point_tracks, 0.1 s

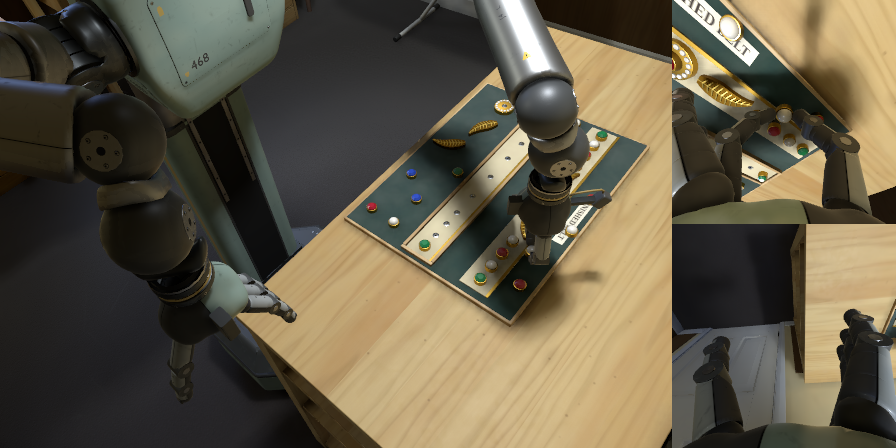R -126 146 627, 15 61 78, 69 -63 36, 126, tips 0 -75 145, 23 74 147, 0 74 147, -23 74 147. L 337 40 887, 15 60 78, -8 80 -60, 19, tips 0 20 145, 23 -97 133, 0 -17 147, -23 -97 133. Base. Camera 822, -15 -61 -78
0: (195.4, 294.5, 0.533)
1: (183.0, 389.1, 0.600)
2: (274.8, 302.3, 0.653)
3: (0.000, -0.075, 0.145)
4: (0.023, 0.074, 0.147)
5: (0.000, 0.074, 0.147)
6: (-0.023, 0.074, 0.147)
10: (543.6, 201.5, 0.793)
11: (533.8, 255.6, 0.875)
12: (530.3, 237.0, 0.899)
13: (0.000, 0.020, 0.145)
14: (0.023, -0.097, 0.133)
15: (0.000, -0.017, 0.147)
16: (-0.023, -0.097, 0.133)
base: (0.000, 0.000, 0.000)

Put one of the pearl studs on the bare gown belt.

0: (195.7, 294.3, 0.533)
1: (183.2, 388.9, 0.600)
2: (275.0, 302.2, 0.653)
10: (522.3, 186.1, 0.807)
11: (515.4, 236.9, 0.894)
12: (510.8, 226.2, 0.908)
13: (0.000, 0.018, 0.144)
14: (0.023, -0.097, 0.134)
15: (0.000, -0.015, 0.146)
16: (-0.023, -0.097, 0.134)
